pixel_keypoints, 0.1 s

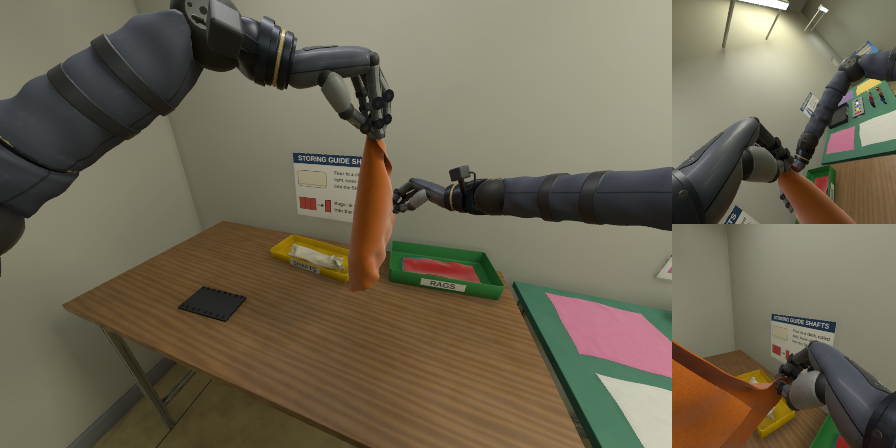R 148 -41 585, -70 51 50, -14 -79 60, 0, tips 16 45 121, 22 56 125, 5 55 124, -13 52 122, -28 54 110. L 59 -134 320, 54 64 55, -82 55 16, 0, tips 10 -43 124, 20 -46 124, 4 -53 127, -13 -47 122, -28 -49 110. Base. Head 0 26. Camera 1400, 0 -90 -44

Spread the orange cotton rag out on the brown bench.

R604428484565478491562470490t501508497i499492497m500499500l500500500 L508240462545386461559374458t507482493i500508497m501508496r500500500 B500500500
